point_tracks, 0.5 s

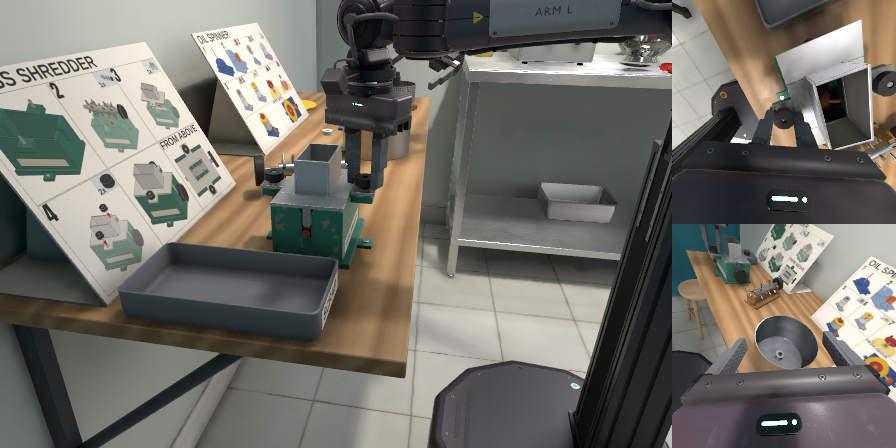R 179 -354 1133, -73 60 -33, -69 -60 42, 110. L 42 -68 699, -1 90 43, -80 -26 54, 29. Base. Camera 351, 1 -90 -43
0: (445.9, 45.5, 1.173)
1: (433.7, 83.8, 1.106)
2: (391.6, 57.6, 1.160)
10: (367.4, 90.2, 0.647)
11: (350.3, 172.3, 0.712)
12: (378.8, 179.4, 0.686)
base: (0.000, 0.000, 0.000)

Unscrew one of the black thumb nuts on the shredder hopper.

0: (445.8, 45.4, 1.173)
1: (433.7, 83.8, 1.106)
2: (391.6, 57.6, 1.160)
10: (367.1, 90.3, 0.648)
11: (351.8, 177.5, 0.692)
12: (375.4, 174.3, 0.706)
